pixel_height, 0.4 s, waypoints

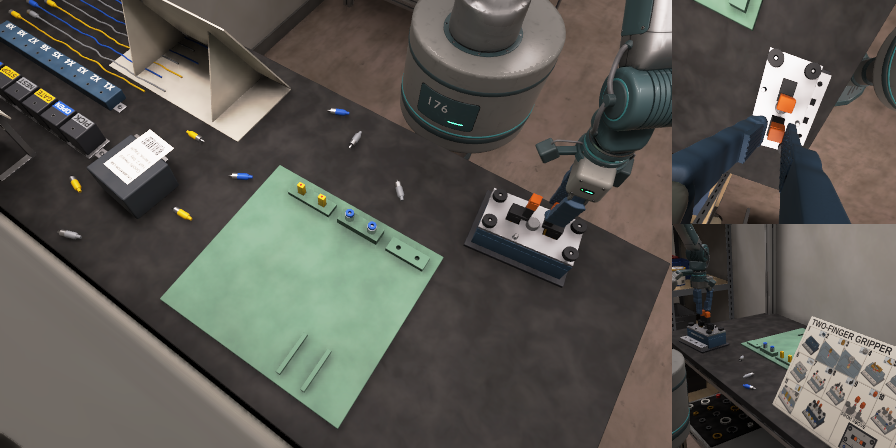R 365 663 407, 1 100 2, 45 -2 90, 22. Base. Camera 810, -1 87 49, 100 1 0

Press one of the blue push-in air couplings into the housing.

R538187184500520497504
